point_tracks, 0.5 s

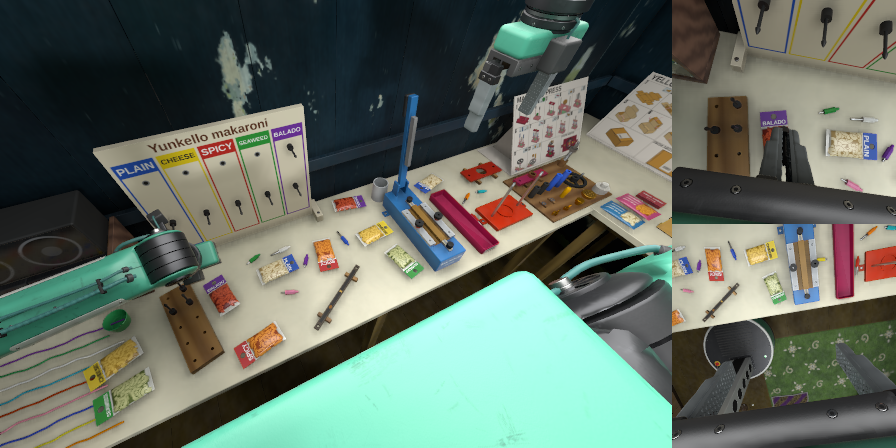R 265 -177 440, -1 63 77, 90 -33 28, 110. L -319 93 642, -23 18 96, 90 -32 28, 5. Base. Camera 746, 1 -63 -78
0: (545.6, 22.9, 0.347)
1: (469.6, 121.9, 0.422)
2: (528.9, 103.9, 0.458)
10: (183.6, 259.8, 0.528)
11: (204.4, 260.6, 0.646)
12: (193.1, 264.5, 0.639)
base: (0.000, 0.000, 0.000)

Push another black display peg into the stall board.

0: (545.4, 23.1, 0.347)
1: (469.6, 122.1, 0.422)
2: (528.8, 104.1, 0.459)
10: (223.5, 242.7, 0.541)
11: (229.0, 228.7, 0.654)
12: (220.2, 231.6, 0.648)
